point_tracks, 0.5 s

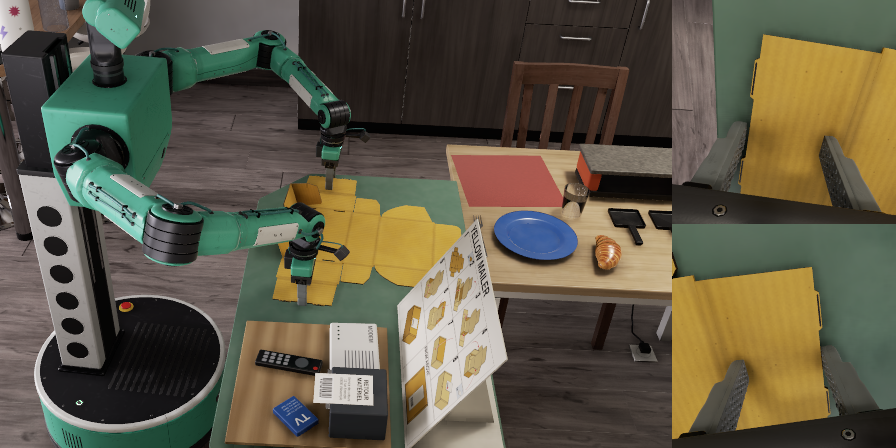R -76 159 1827, -3 78 62, -11 62 -78, 60. L -16 -129 2233, -5 84 54, -12 54 -84, 60. Base. Camera 1208, 4 -81 -58
0: (303.4, 251.3, 1.752)
1: (305.7, 278.2, 1.858)
2: (300.9, 301.2, 1.796)
10: (331.6, 141.8, 2.168)
11: (327.9, 185.5, 2.200)
12: (331.2, 172.1, 2.267)
base: (0.000, 0.000, 0.000)

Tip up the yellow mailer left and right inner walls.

0: (303.6, 250.8, 1.756)
1: (305.8, 277.6, 1.861)
2: (300.9, 300.4, 1.800)
10: (331.3, 143.2, 2.162)
11: (327.3, 186.9, 2.193)
12: (330.8, 173.6, 2.260)
